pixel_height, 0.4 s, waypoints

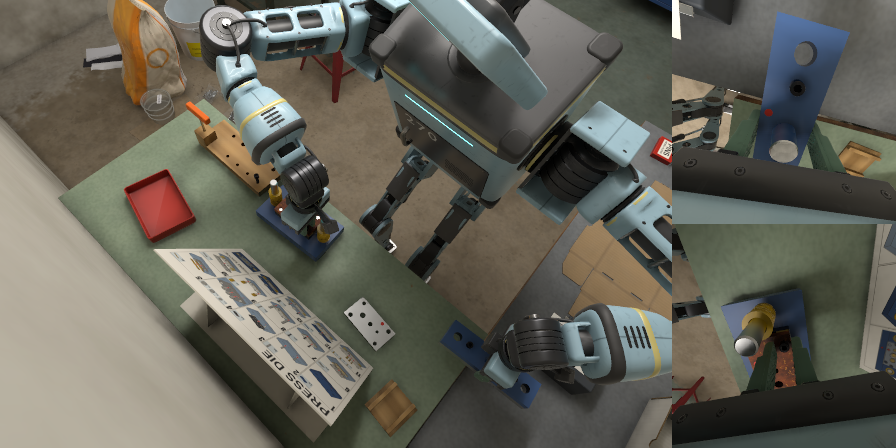R -32 863 423, 0 100 1, -60 1 -80, 20. L 349 853 114, -1 100 0, -63 -1 -77, 56. Base. Camera 938, 4 89 45, 100 -4 0

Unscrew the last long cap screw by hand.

R306225072499501499500 L489361094500500500490 B500500500
